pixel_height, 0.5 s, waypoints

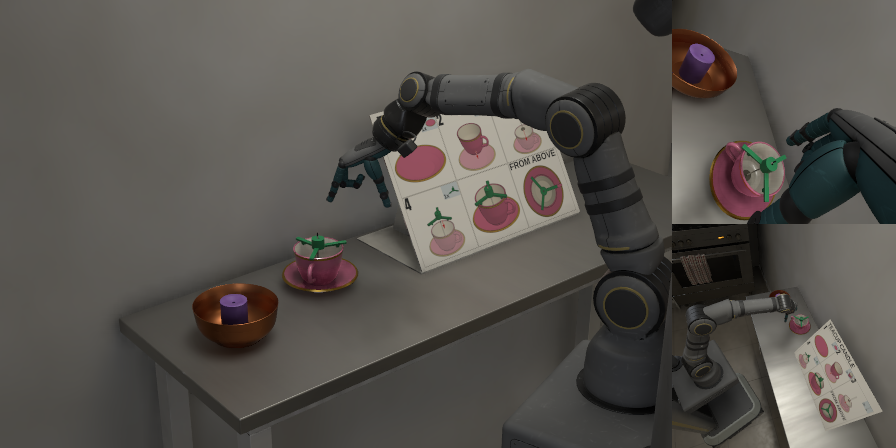R 23 756 1726, 0 100 0, -97 0 26, 60, tips 13 -11 103, 13 88 104, 6 36 62. Base. Camera 940, -1 42 91, 100 2 0

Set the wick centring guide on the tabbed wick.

done
